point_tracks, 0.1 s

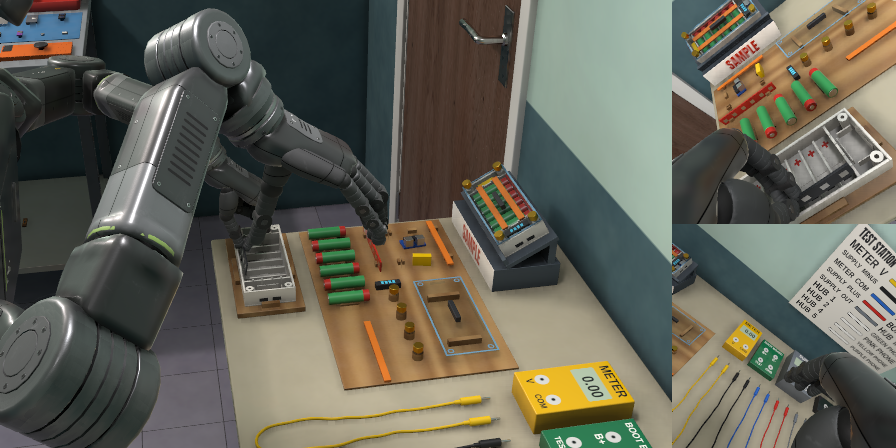R -22 4 952, 0 85 52, 98 -10 16, 96, tips 15 -12 123, 21 106 124, 4 106 125, -13 107 122, -28 104 102. L -147 27 1490, -9 90 43, -98 0 -20, 0, tips 15 -42 124, 23 -53 125, 7 -53 125, -10 -42 56, -22 -42 51. Base. Camera 856, 0 -85 -52
0: (312.6, 118.9, 0.889)
1: (256.5, 232.7, 0.942)
2: (369.6, 221.6, 0.961)
3: (0.015, -0.012, 0.123)
4: (0.021, 0.106, 0.124)
5: (0.004, 0.106, 0.125)
6: (-0.013, 0.107, 0.122)
7: (-0.028, 0.104, 0.102)
10: (245.5, 170.2, 1.438)
11: (235.6, 240.1, 1.488)
12: (248.2, 240.1, 1.492)
13: (0.015, -0.042, 0.124)
14: (0.023, -0.053, 0.125)
15: (0.007, -0.053, 0.125)
16: (-0.010, -0.042, 0.056)
17: (-0.022, -0.042, 0.051)
base: (0.000, 0.000, 0.000)

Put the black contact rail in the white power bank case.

0: (311.4, 118.3, 0.889)
1: (255.5, 232.3, 0.942)
2: (368.6, 221.1, 0.961)
10: (241.4, 173.5, 1.441)
11: (234.3, 243.7, 1.491)
12: (247.0, 243.3, 1.494)
13: (0.020, -0.080, 0.101)
14: (0.019, -0.032, 0.114)
15: (0.004, -0.033, 0.113)
17: (-0.021, -0.041, 0.051)
